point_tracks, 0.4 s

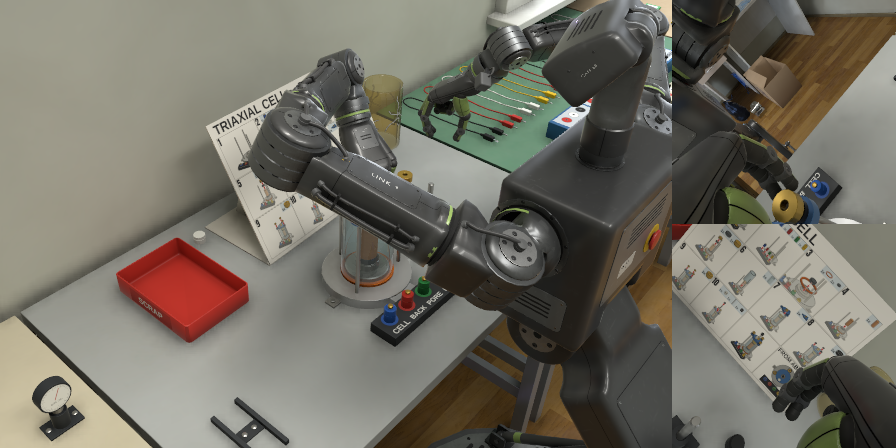R 220 -187 1482, 1 79 61, -91 -25 34, 38, tips 15 20 125, 23 73 125, 6 74 125, -10 40 66, -22 39 60. L 40 -35 1243, -3 79 62, -49 -55 68, 30, tips 15 -24 125, 25 -69 126, 6 -69 126, -10 -42 57, -22 -42 52. Base. Camera 965, 1 -79 -62
0: (448.2, 77.4, 1.409)
1: (456.8, 134.4, 1.472)
2: (429.5, 128.4, 1.492)
3: (0.015, 0.020, 0.125)
4: (0.023, 0.073, 0.125)
5: (0.006, 0.074, 0.125)
6: (-0.010, 0.040, 0.066)
7: (-0.022, 0.039, 0.060)
10: (362.1, 142.4, 1.169)
11: (351.3, 195.0, 1.260)
12: (366.2, 210.4, 1.226)
13: (0.015, -0.024, 0.125)
14: (0.025, -0.069, 0.126)
15: (0.006, -0.069, 0.126)
16: (-0.010, -0.042, 0.057)
17: (-0.022, -0.042, 0.052)
base: (0.000, 0.000, 0.000)

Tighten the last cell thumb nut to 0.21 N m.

0: (448.5, 77.4, 1.408)
1: (457.0, 134.4, 1.471)
2: (429.7, 128.4, 1.491)
7: (-0.021, 0.039, 0.060)
10: (361.3, 141.8, 1.169)
11: (343.2, 199.9, 1.247)
12: (372.9, 205.1, 1.237)
13: (0.015, -0.023, 0.125)
14: (0.024, -0.070, 0.126)
15: (0.007, -0.071, 0.126)
16: (-0.010, -0.040, 0.065)
17: (-0.021, -0.039, 0.058)
